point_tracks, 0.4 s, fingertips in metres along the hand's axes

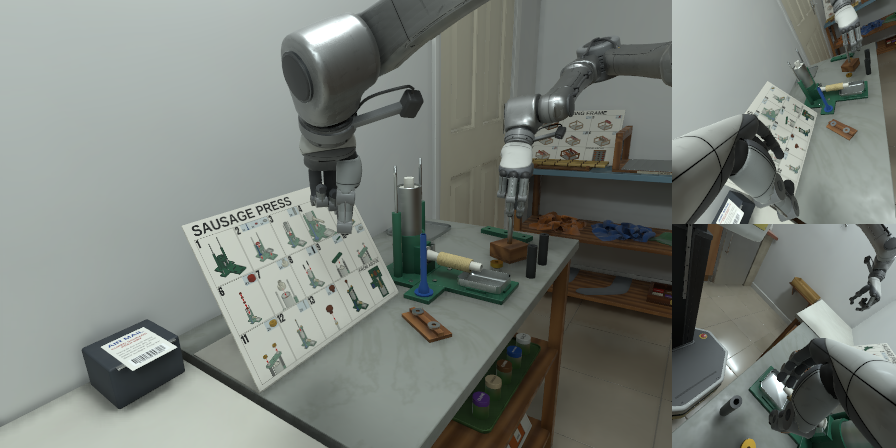R 418 -38 1003, 3 94 33, -46 31 -83, 41, tips 14 22 134, 26 79 135, 6 79 135, -11 43 71. L 11 4 592, 7 95 30, 10 29 -95, 20, tips 16 -25 122, 17 -76 123, 7 -47 80, -11 -43 71. Base. Camera 1202, -7 -95 -30
0: (521.5, 155.2, 0.963)
1: (516.9, 203.1, 1.028)
2: (514.0, 210.4, 0.977)
3 thumb: (0.014, 0.022, 0.134)
4 index: (0.026, 0.079, 0.135)
5 middle: (0.006, 0.079, 0.135)
6 ring: (-0.011, 0.043, 0.071)
10: (337.0, 137.3, 0.556)
11: (344.4, 230.4, 0.573)
12: (341.1, 221.9, 0.611)
13 thumb: (0.016, -0.025, 0.122)
14 index: (0.017, -0.076, 0.123)
15 middle: (0.007, -0.047, 0.080)
16 ring: (-0.011, -0.043, 0.071)
base: (0.000, 0.000, 0.000)

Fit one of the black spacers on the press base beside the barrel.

0: (534.7, 171.6, 0.971)
1: (528.4, 218.6, 1.036)
2: (533.4, 226.7, 0.979)
6 ring: (-0.011, 0.044, 0.071)
10: (337.0, 137.3, 0.557)
11: (344.4, 230.4, 0.573)
12: (341.1, 221.9, 0.611)
